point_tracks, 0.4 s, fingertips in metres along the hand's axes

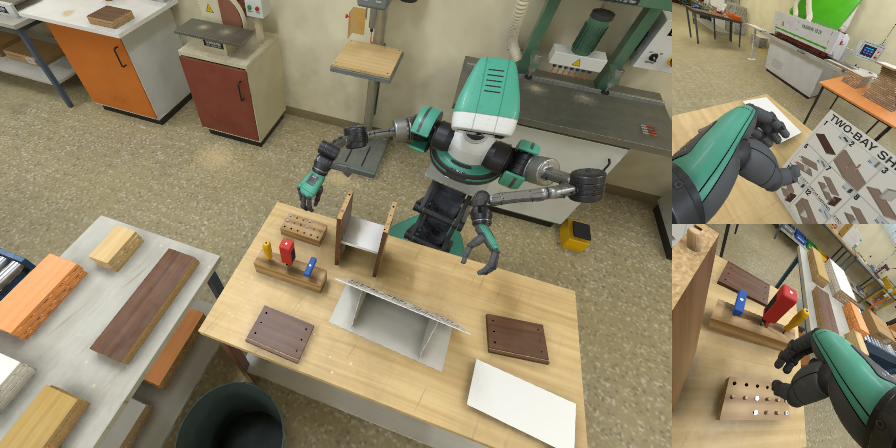R -87 -68 1284, -4 62 79, -64 59 -50, 15, tips 15 31 124, 24 62 125, 6 62 125, -10 41 66, -22 39 59. L 436 133 1083, -56 82 9, -70 -53 48, 42, tips 15 -18 124, 21 -75 126, 3 -75 125, -13 -76 122, -28 -78 109. Base. Camera 1209, 3 -60 -80
0: (311.5, 182.5, 1.189)
1: (315.0, 202.4, 1.293)
2: (308.7, 207.7, 1.275)
3 thumb: (0.015, 0.031, 0.124)
4 index: (0.024, 0.062, 0.125)
5 middle: (0.006, 0.062, 0.125)
6 ring: (-0.010, 0.041, 0.066)
7 little: (-0.022, 0.039, 0.059)
10: (494.7, 233.9, 1.072)
11: (463.4, 259.1, 1.098)
12: (480.7, 270.6, 1.068)
13 thumb: (0.015, -0.018, 0.124)
14 index: (0.021, -0.075, 0.126)
15 middle: (0.003, -0.075, 0.125)
16 ring: (-0.013, -0.076, 0.122)
17 little: (-0.028, -0.078, 0.109)
base: (0.000, 0.000, 0.000)

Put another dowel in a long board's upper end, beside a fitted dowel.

0: (295.5, 188.2, 1.275)
1: (301.0, 206.5, 1.377)
2: (293.8, 210.6, 1.364)
3 thumb: (0.015, 0.032, 0.125)
4 index: (0.023, 0.061, 0.125)
10: (494.5, 234.2, 1.073)
11: (463.1, 259.3, 1.099)
12: (480.6, 270.9, 1.069)
13 thumb: (0.015, -0.017, 0.124)
14 index: (0.021, -0.075, 0.125)
15 middle: (0.004, -0.076, 0.126)
16 ring: (-0.013, -0.075, 0.122)
